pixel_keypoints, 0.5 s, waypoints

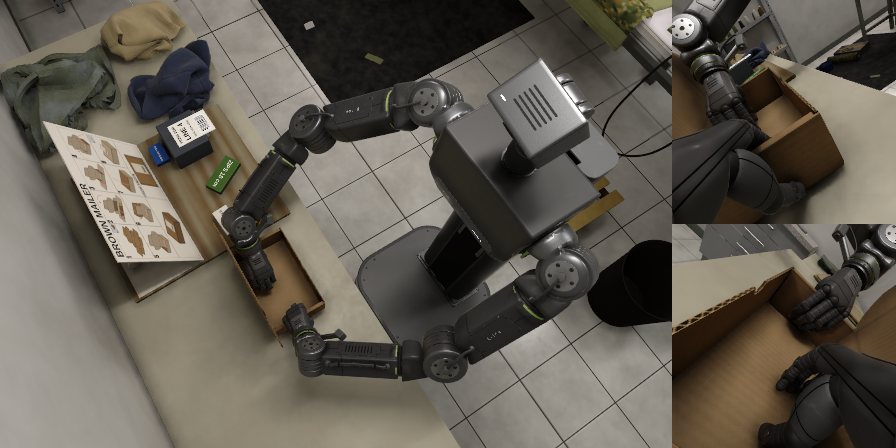R -189 134 1390, -4 35 94, 47 83 -29, 38, tips 13 13 104, 17 60 105, 4 67 105, -11 66 102, -24 68 91. L -81 242 1344, 7 17 98, 52 83 -18, 9, tips 16 -28 104, 18 -49 105, 4 -49 104, -10 -49 102, -24 -49 92. Base. Camera 2189, 3 -35 -94

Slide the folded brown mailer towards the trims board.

R427528451428538456436572449t500500500i500506500m500499500r500500500l500500500 L469624479474642478465620481t498509500i500490501m500490501r500489500l500489500 B500500500
